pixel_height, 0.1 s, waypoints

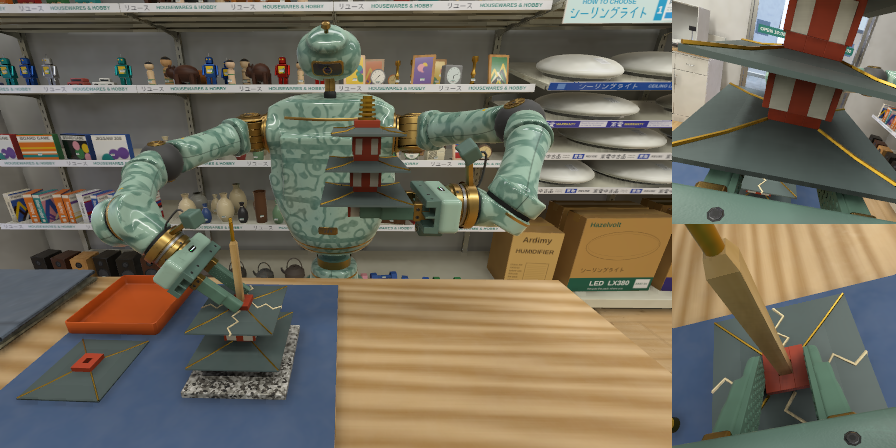R -168 310 459, 75 67 -2, -3 0 -100, 33. L 46 144 453, -100 0 3, 3 -1 100, 45. Base. Camera 459, 0 36 93, 100 0 0

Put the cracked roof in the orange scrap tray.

R234275189500499501490 L366203315500500500490 B500500500
